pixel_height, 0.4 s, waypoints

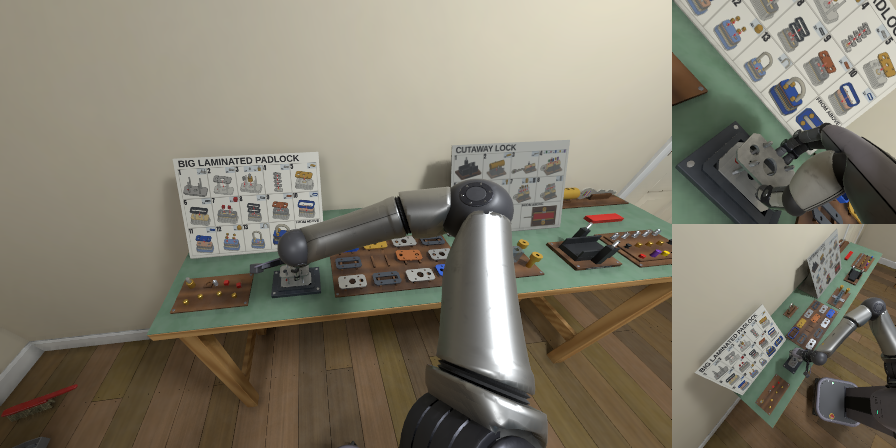R -103 484 389, -4 100 -2, -11 1 99, 35, tips 13 16 104, 20 63 105, 5 63 105, -8 36 47. Base. Head -32 40. Camera 544, 0 64 77, 100 0 0

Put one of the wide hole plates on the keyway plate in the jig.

R297271048500500500485t502523494i499489498m500488497r500500500 B500500500 E501500
